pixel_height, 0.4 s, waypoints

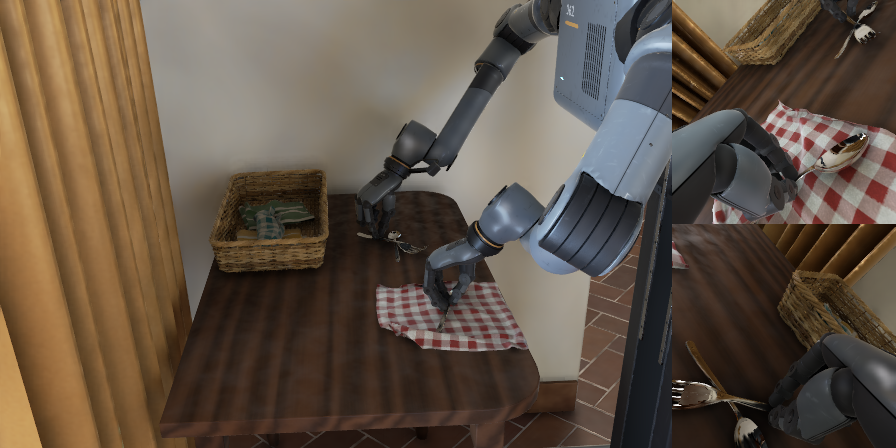R 65 625 1385, -1 100 0, -91 -1 -41, 0, tips 17 38 124, 24 53 125, 6 44 74, -13 40 66. L 181 621 1073, 0 100 1, 91 0 -41, 0, tips 17 -42 122, 24 -55 124, 6 -55 124, -13 -52 121. Base. Camera 648, -2 40 92, 100 4 0

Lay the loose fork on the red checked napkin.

R376230024500500500508t500492500i501511500m500500500r500500501 L451295031500493500500t500499501i500502500m500500500r499500500
